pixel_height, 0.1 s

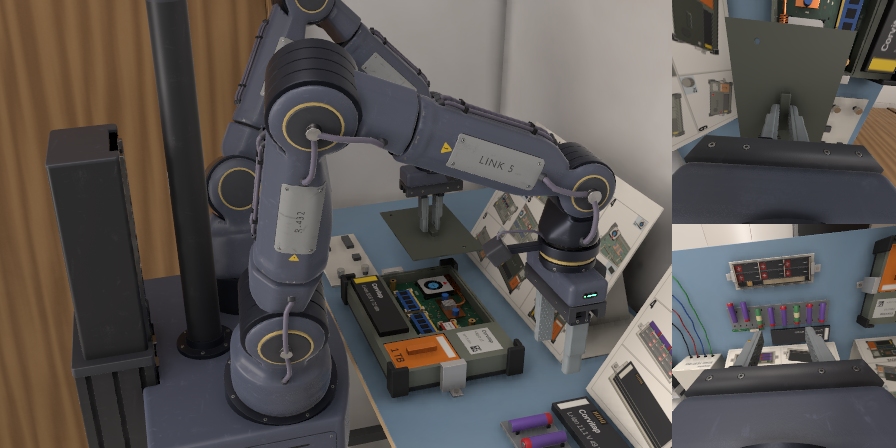R 254 602 849, 0 100 0, -25 0 97, 60. L 161 732 1447, 0 100 1, -97 0 -25, 13. Base. Camera 845, -1 45 89, 100 3 0

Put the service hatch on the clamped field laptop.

R556346242 L431238110499500500487 B500500500
